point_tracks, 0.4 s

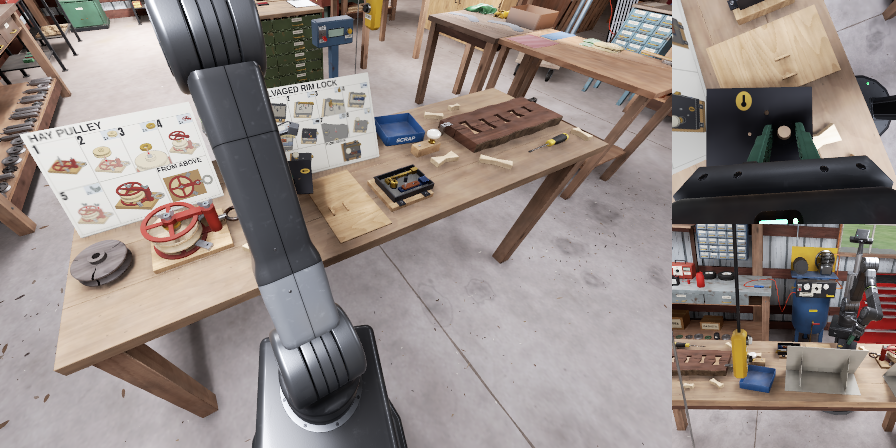R -135 -124 822, 34 58 74, 18 73 -66, 32. Base. Camera 663, 0 -67 -74
0: (266.4, 147.3, 0.733)
1: (287.4, 174.2, 0.839)
2: (288.6, 185.6, 0.805)
base: (0.000, 0.000, 0.000)

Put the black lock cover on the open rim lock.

0: (306.1, 136.3, 0.768)
1: (323.6, 169.7, 0.853)
2: (322.1, 173.9, 0.839)
